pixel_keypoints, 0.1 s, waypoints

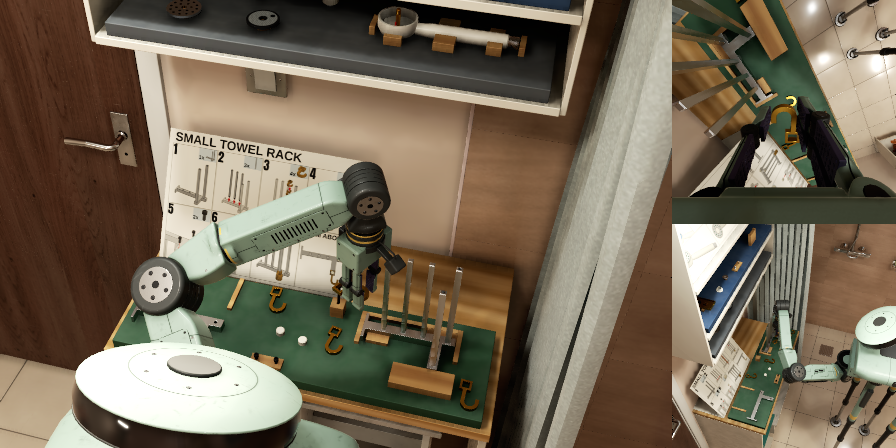R 47 116 1519, 0 69 73, -72 50 -48, 33. Base. Camera 1375, 1 -72 -69

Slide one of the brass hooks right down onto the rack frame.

R540530489541594485533601496
